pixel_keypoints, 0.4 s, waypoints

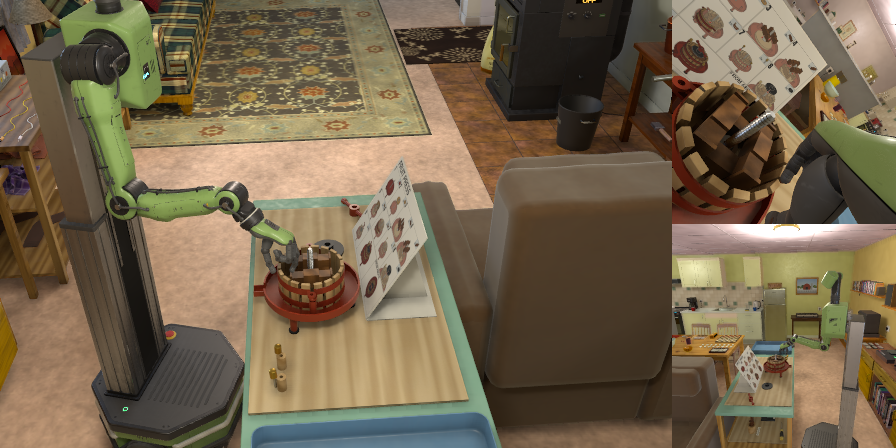R -136 112 1780, 7 95 30, 100 -5 -9, 20, tips 15 23 124, 15 71 125, 6 44 74, -10 41 66. Base. Camera 1292, -1 -82 -57

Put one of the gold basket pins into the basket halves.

R441580439433647444451652436t500500500i500500500m500500500r500501499 B500500500
